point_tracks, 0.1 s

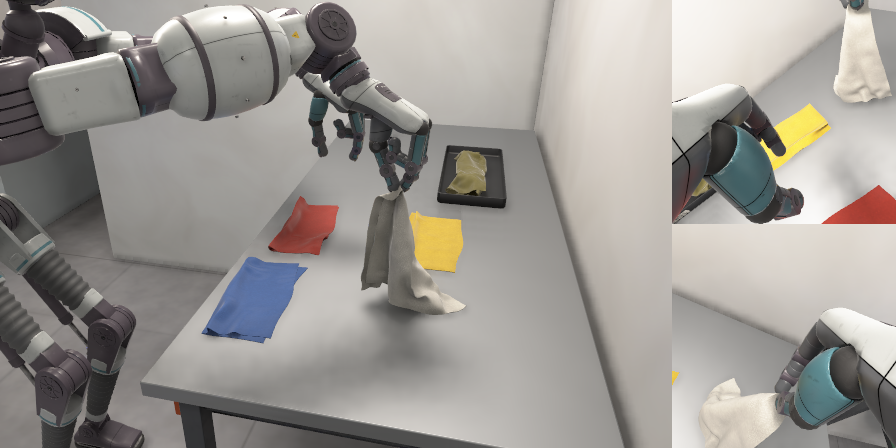R 103 -69 892, 5 91 42, 89 15 -43, 0, tips 18 50 151, 25 66 153, 9 56 79. L 5 -155 1152, 0 90 44, -93 -15 32, 29, tips 22 -24 153, 22 -92 155, 9 -54 92. Base. Camera 1435, 0 -90 -44
0: (398.5, 106.6, 0.842)
1: (392.7, 179.5, 0.896)
2: (404.3, 180.9, 0.888)
3: (0.018, 0.050, 0.151)
4: (0.025, 0.066, 0.153)
5: (0.009, 0.056, 0.079)
10: (337.5, 91.5, 1.099)
11: (326.8, 147.8, 1.159)
12: (348.5, 150.3, 1.144)
13: (0.022, -0.024, 0.153)
14: (0.022, -0.092, 0.155)
15: (0.009, -0.054, 0.092)
base: (0.000, 0.000, 0.000)

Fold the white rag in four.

0: (396.5, 111.8, 0.834)
1: (390.7, 185.0, 0.888)
2: (402.3, 186.5, 0.880)
3: (0.023, 0.069, 0.144)
4: (0.028, 0.048, 0.145)
10: (337.5, 91.6, 1.099)
11: (326.7, 147.8, 1.159)
12: (348.5, 150.4, 1.144)
